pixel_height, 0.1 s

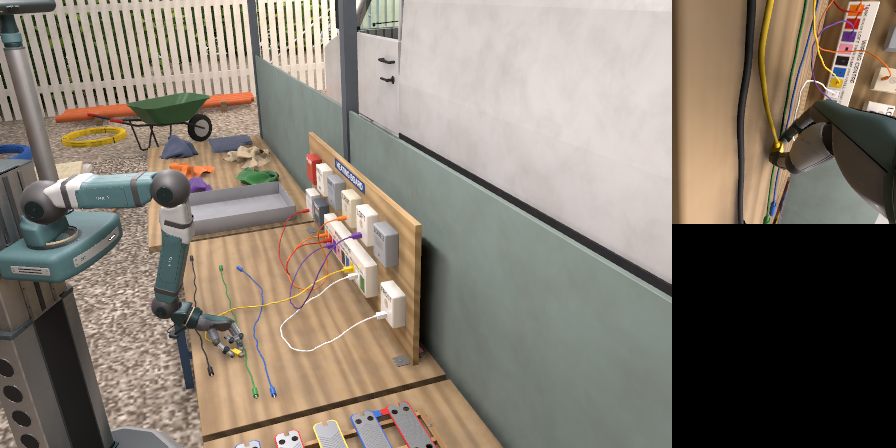R -327 952 1291, 54 61 -57, 72 0 69, 3, tips 15 34 124, 16 60 125, 6 44 72. Base. Camera 964, -2 40 92, 100 4 0

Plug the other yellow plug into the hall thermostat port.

R234350012500500500497t502517494i503484494m500500497 B500500500
